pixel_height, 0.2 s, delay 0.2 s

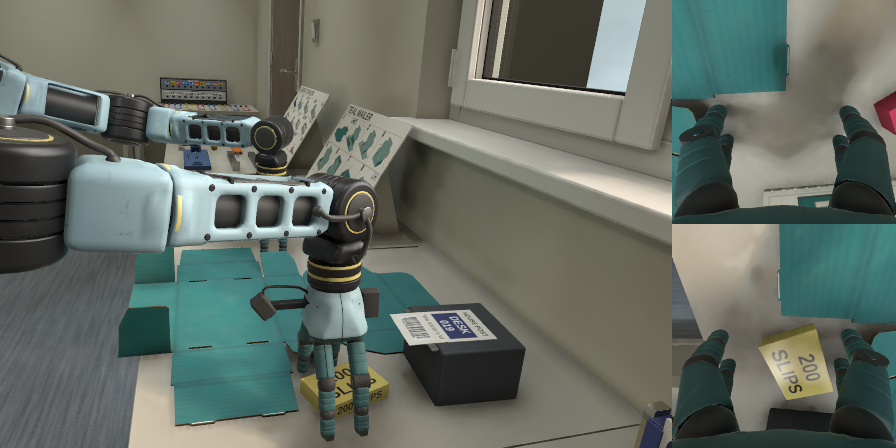R 14 376 519, 2 100 -7, -25 7 96, 112, tips 19 -66 131, 19 67 131, -19 67 131, -19 -66 131. L -118 376 1020, -2 100 7, -25 -8 96, 112, tips 19 66 131, 19 -68 131, -19 -67 131, -19 66 131. Base. Camera 397, 2 31 95, 100 -6 0

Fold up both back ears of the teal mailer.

R328385022t500500500i500499500m500499500r500500500 L269239021i500501501m500501501r500500500 B500500500
